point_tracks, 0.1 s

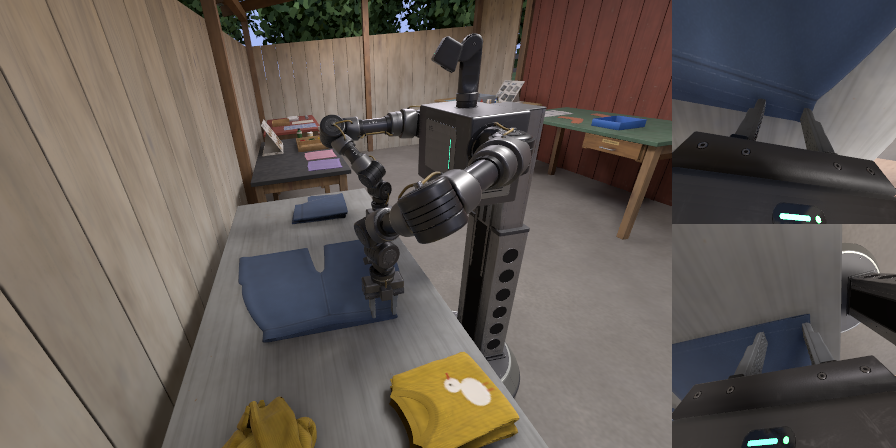R 190 47 1332, 9 89 45, 98 -15 9, 50. L 140 258 928, 9 89 45, 99 -15 9, 50. Base. Camera 680, -9 -89 -45
0: (379.0, 208.3, 1.278)
1: (371.7, 235.3, 1.329)
2: (387.8, 232.8, 1.336)
10: (381.4, 277.2, 0.874)
11: (393.9, 308.2, 0.931)
12: (370.9, 312.2, 0.925)
base: (0.000, 0.000, 0.000)

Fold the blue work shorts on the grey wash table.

0: (379.0, 208.8, 1.279)
1: (371.7, 235.7, 1.330)
2: (387.8, 233.2, 1.336)
10: (381.4, 278.2, 0.875)
11: (393.9, 309.0, 0.932)
12: (370.9, 313.1, 0.926)
